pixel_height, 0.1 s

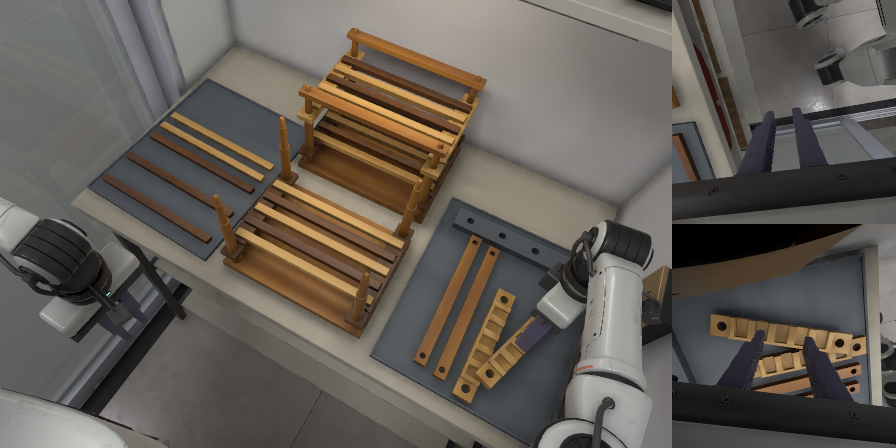R 371 766 246, -2 99 -10, -76 -8 -64, 53. L -308 749 246, 0 100 0, -52 0 -85, 24. Base. Camera 846, 3 86 51, 100 -4 0

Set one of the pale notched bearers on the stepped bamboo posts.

R529335059 L129323097 B500500500
